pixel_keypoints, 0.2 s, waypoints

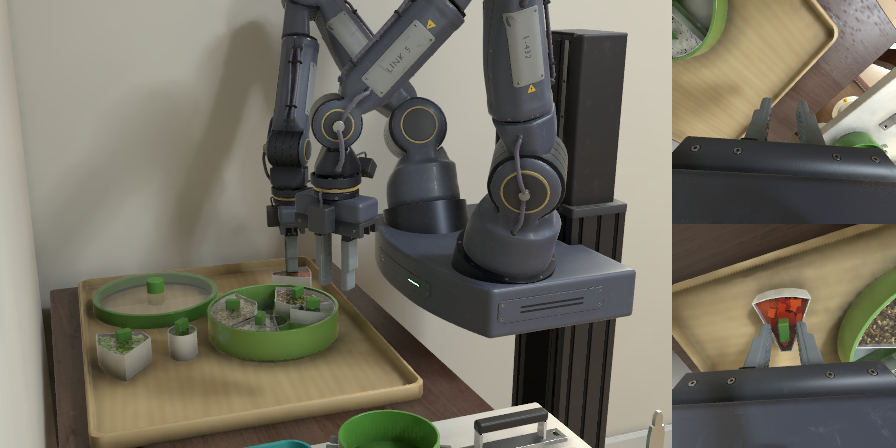R -87 74 1622, 1 96 28, 13 27 -95, 28. L 1 76 1177, 1 96 28, 81 16 -56, 28. Base. Camera 595, -1 -96 -28

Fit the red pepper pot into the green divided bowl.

R453472501455557495456563507 L499456501514584500486574500 B499500500
